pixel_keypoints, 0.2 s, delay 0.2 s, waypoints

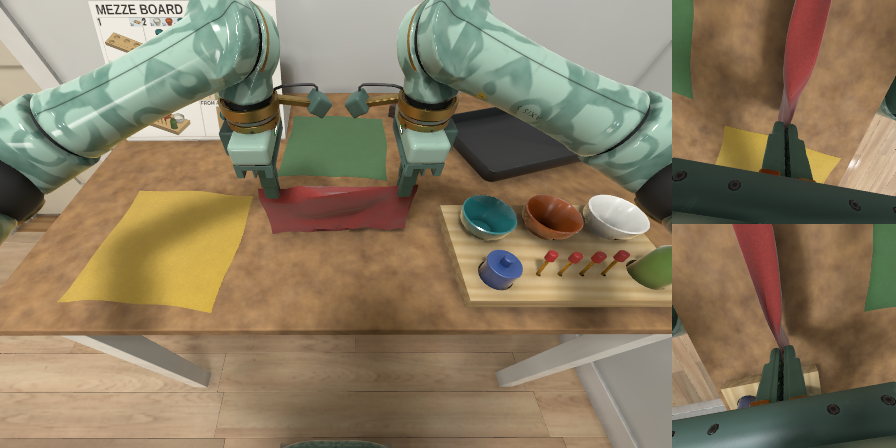R 110 -60 445, 1 61 79, -2 -79 61, 3. L -103 -57 442, 1 61 79, 1 79 -61, 2. Base. Head 0 52. Camera 440, 0 -62 -78

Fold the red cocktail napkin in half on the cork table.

R585381509568484500566465508 L419384509435486501437468508 B500500501
